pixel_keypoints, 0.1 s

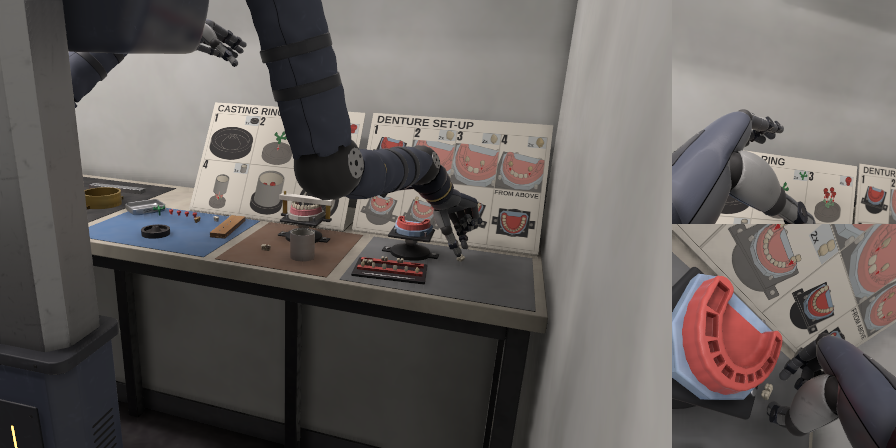R 259 47 1112, 32 94 13, 50 -28 82, 17, tips 15 25 124, 15 70 125, 6 43 74, -10 40 66, -22 39 59. L -221 -381 1193, 79 49 35, 1 57 -82, 96, tips 15 12 123, 21 -106 124, 4 -106 125, -13 -107 122, -28 -104 102. Base. Camera 410, 3 -95 -31

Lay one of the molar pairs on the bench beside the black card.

R605453502619539498625530503t500500500i500501501m500500500r500500500l500500500 L353194500 B500500500
